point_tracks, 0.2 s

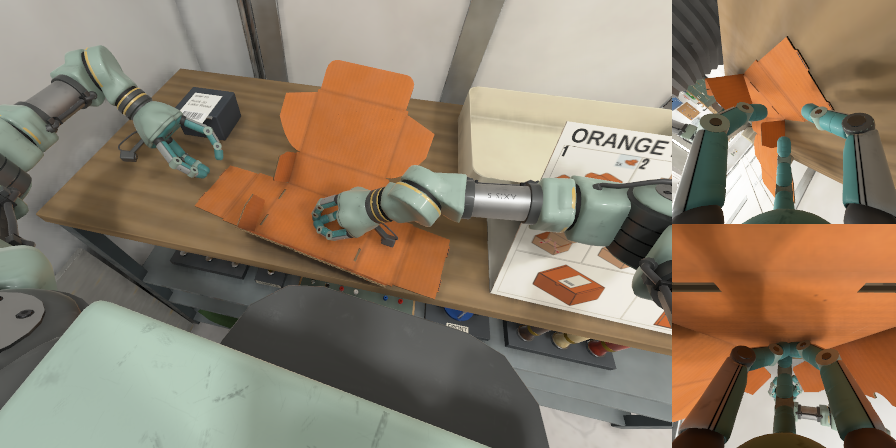R -29 -8 625, -66 14 74, -67 34 -66, 0, tips 0 1 142, 2 9 146, -7 5 148. L -277 -126 639, 66 63 40, -58 9 81, 45, tips 0 31 146, 26 -15 146, -26 -15 146. Base. Head 19 55. Camera 1363, 0 -57 -82
0: (362.9, 209.1, 0.536)
1: (324.5, 217.8, 0.631)
2: (317.8, 220.9, 0.618)
3: (0.000, 0.001, 0.142)
4: (0.002, 0.009, 0.146)
5: (-0.007, 0.005, 0.148)
10: (155.2, 121.1, 0.591)
11: (202.6, 167.8, 0.665)
12: (209.6, 160.1, 0.613)
13: (0.000, 0.031, 0.146)
14: (0.026, -0.015, 0.146)
15: (-0.026, -0.015, 0.146)
base: (0.000, 0.000, 0.000)
head: (0.325, 0.966)

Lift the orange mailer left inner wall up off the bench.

0: (361.2, 212.1, 0.543)
1: (330.7, 217.5, 0.653)
2: (309.3, 227.7, 0.610)
3: (0.000, 0.022, 0.127)
4: (-0.029, -0.017, 0.112)
5: (0.030, -0.017, 0.111)
10: (152.2, 121.1, 0.594)
11: (198.0, 169.1, 0.668)
12: (207.6, 158.8, 0.617)
13: (0.000, 0.032, 0.146)
14: (0.028, -0.016, 0.146)
15: (-0.028, -0.016, 0.146)
